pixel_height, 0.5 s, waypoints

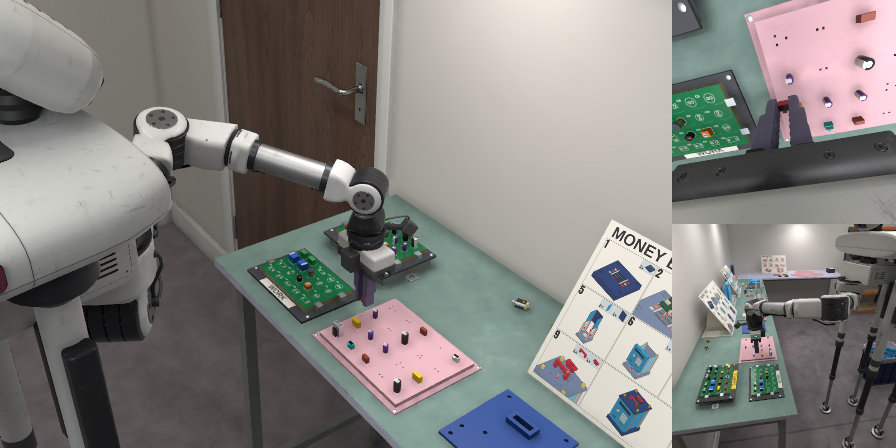R 60 890 1177, 0 100 0, 57 0 -82, 12. Base. Camera 953, 0 53 85, 100 -1 0

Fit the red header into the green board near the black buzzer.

R300268060500500500488 B500500500
